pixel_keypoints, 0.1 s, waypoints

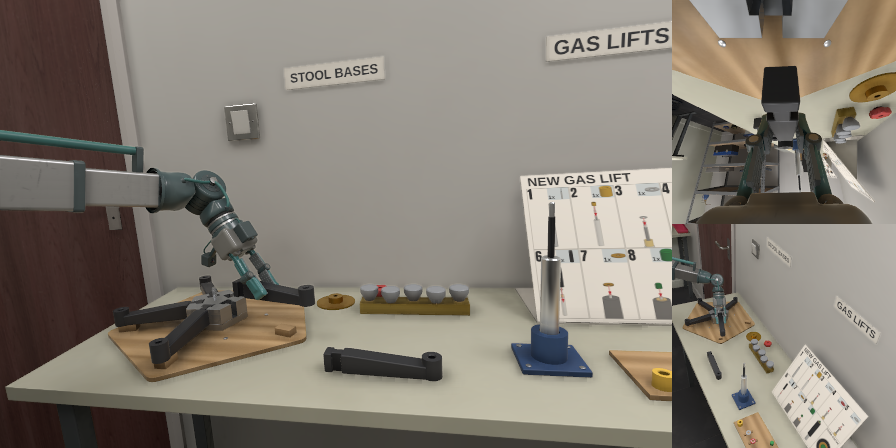R -140 124 794, 56 82 -12, 45 -19 87, 27. Base. Camera 343, -7 -98 -17

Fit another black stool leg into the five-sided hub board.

R382523518409600530416594500 B500500500
